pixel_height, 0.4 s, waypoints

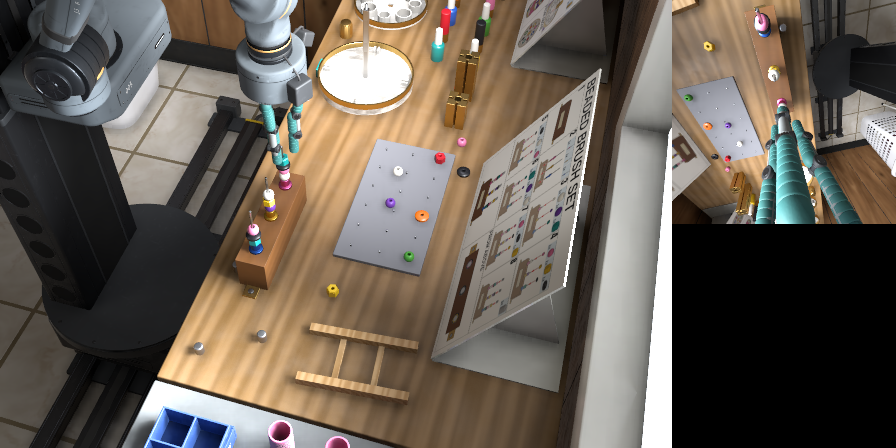R -109 962 923, 1 100 0, -97 1 -23, 25. Base. Camera 1122, -2 78 62, 100 2 0

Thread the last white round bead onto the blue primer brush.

R307129182500485500500 B500499500
